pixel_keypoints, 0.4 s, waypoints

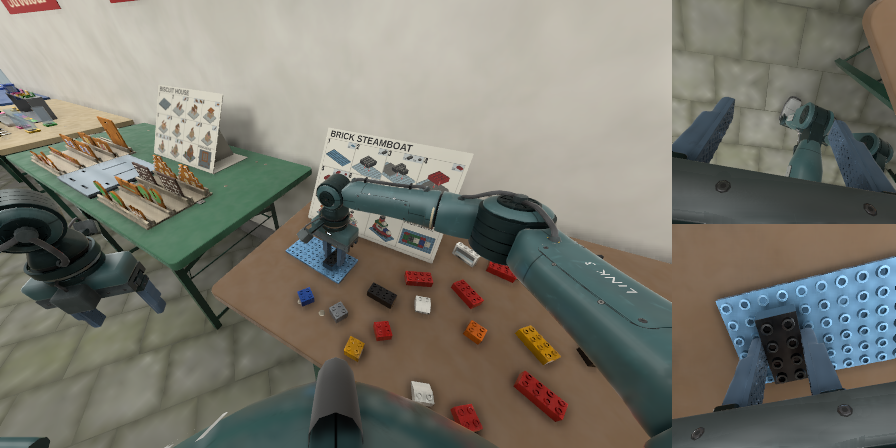R -5 91 607, -1 76 65, -81 -39 44, 31. L -367 155 396, 0 77 64, 96 -17 21, 85. Base. Head 0 40. Camera 1259, 0 -77 -64

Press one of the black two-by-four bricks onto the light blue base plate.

R498504516504558518492548510 L243565501 B500500500
